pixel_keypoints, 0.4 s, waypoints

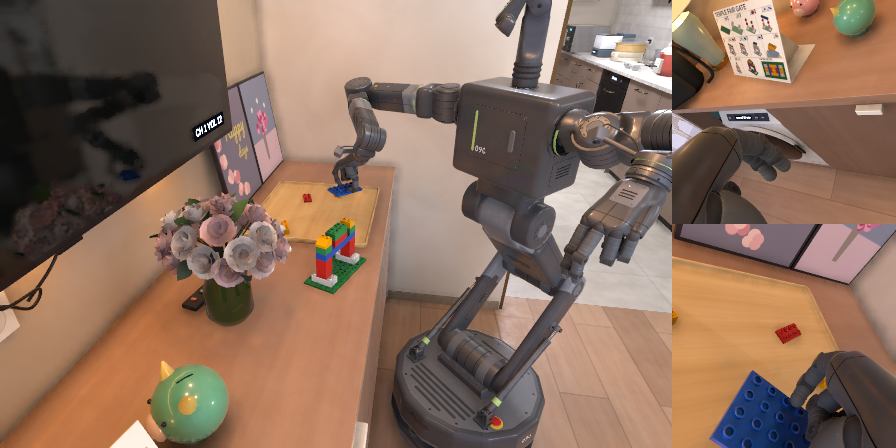R 31 -112 1370, 1 88 48, -57 -39 72, 29, tips 16 17 107, 16 79 108, 6 45 63, -10 42 56, -22 42 51. L 394 62 654, 0 88 47, 84 -25 47, 77, tips 15 0 124, 24 -93 126, 6 -93 125, -10 -40 66, -21 -39 60. Base. Camera 692, 0 -88 -47

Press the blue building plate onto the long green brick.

R504405370508466381499462371t500510497i502489496m500500500r500500501l501499500 L775454499769545501732574497t500500500i500499500m500500500r500500499l500500500 B500500500
